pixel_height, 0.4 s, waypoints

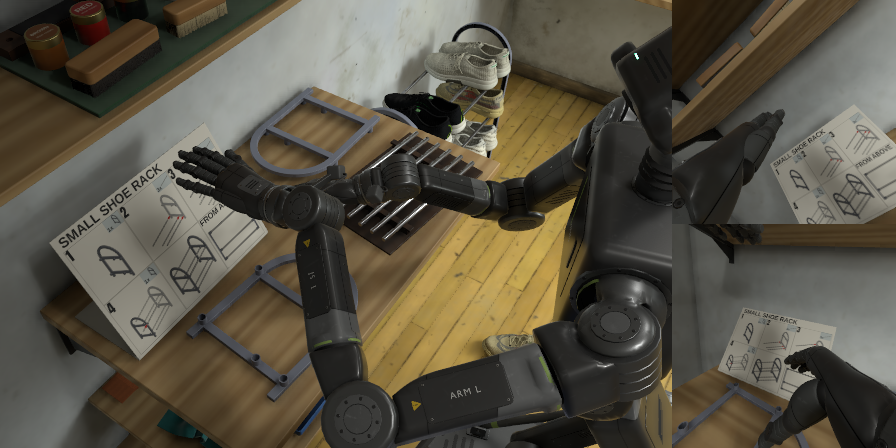R -71 967 904, -53 78 -32, -81 -37 45, 96, tips 15 -12 123, 21 106 124, 4 106 125, -13 107 122, -28 104 102. L -185 800 806, -46 83 32, 68 56 -48, 30, tips 55 -104 75, 27 -144 96, 5 -154 102, -18 -145 98, -39 -120 89. Base. Camera 1170, 0 73 69, 100 0 0

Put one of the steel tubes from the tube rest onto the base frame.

R318259113480520461500t500500500i500500500m500500500r500500500l500500500 L227202369500500500501t500500500m500501501l499498497 B500500500
